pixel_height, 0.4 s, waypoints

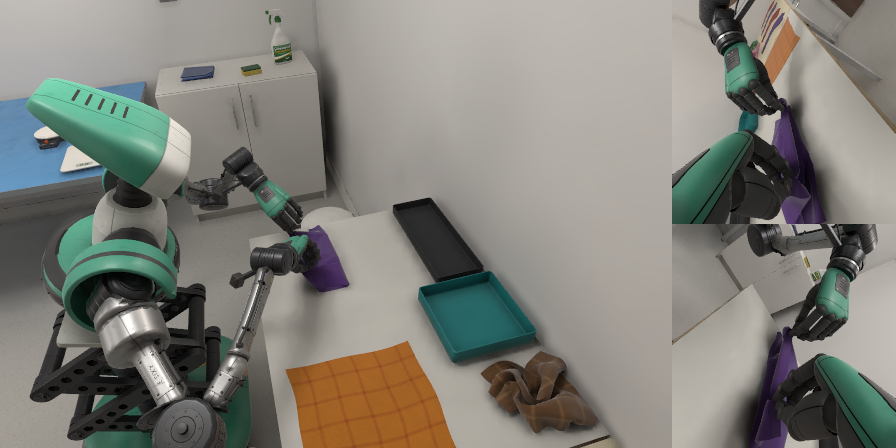R -115 745 757, 41 89 21, -20 -14 97, 0, tips 16 50 120, 23 58 126, 5 52 123, -12 51 122, -27 53 109. L -168 735 914, 42 89 16, -47 7 88, 0, tips 16 -49 120, 20 -59 125, 5 -53 122, -12 -53 121, -28 -55 109. Base. Camera 802, -3 63 78, 100 5 0

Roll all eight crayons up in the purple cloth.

R306269053499500502500t502515492i497485494m500498499r500500500l500501500 L289227061500500502500t503486493i499516494m500502499r500500500l500499500 B500500500
